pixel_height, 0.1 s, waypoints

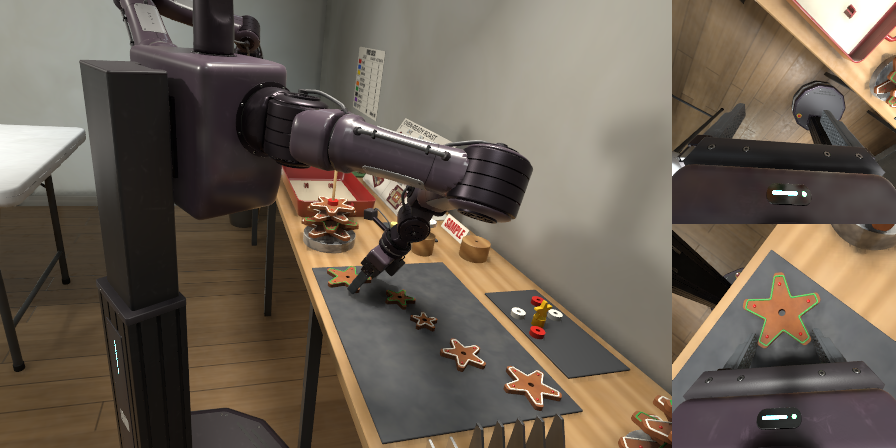R 117 533 893, -40 88 26, 55 0 84, 78. L -252 300 1360, 0 100 0, 72 0 -69, 110. Base. Camera 555, 4 40 91, 100 -10 0

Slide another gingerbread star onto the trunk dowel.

R362275034501500500495 L245127255 B500500500
